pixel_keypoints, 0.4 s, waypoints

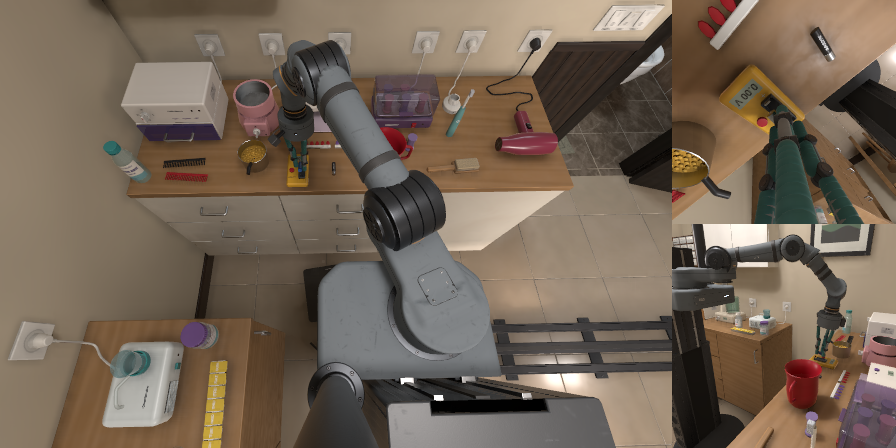R -115 -202 992, -1 53 85, 100 -1 2, 22. Base. Camera 903, 0 -40 -92

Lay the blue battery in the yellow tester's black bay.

R462369508461411507470411507 B500500500
